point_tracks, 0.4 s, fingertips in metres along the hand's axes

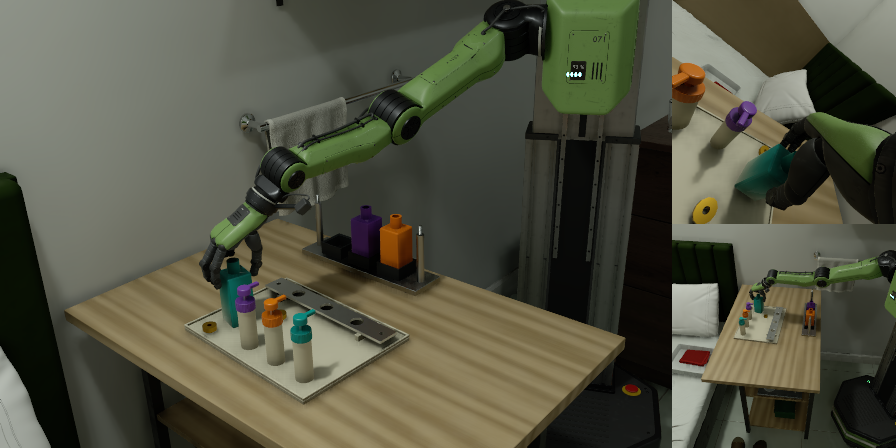R -191 96 1415, -7 86 51, -85 21 -48, 62, tips 15 8 124, 24 85 126, 6 85 126, -10 40 66. Base. Camera 1505, -5 -92 -40
0: (234.1, 219.3, 1.353)
1: (253.6, 268.7, 1.434)
2: (213.7, 279.5, 1.395)
3 thumb: (0.015, 0.008, 0.124)
4 index: (0.024, 0.085, 0.126)
5 middle: (0.006, 0.085, 0.126)
6 ring: (-0.010, 0.040, 0.066)
base: (0.000, 0.000, 0.000)

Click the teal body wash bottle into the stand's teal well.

0: (234.1, 219.3, 1.353)
1: (246.3, 270.6, 1.427)
2: (221.2, 277.4, 1.402)
3 thumb: (0.015, 0.022, 0.124)
4 index: (0.024, 0.073, 0.126)
5 middle: (0.006, 0.073, 0.126)
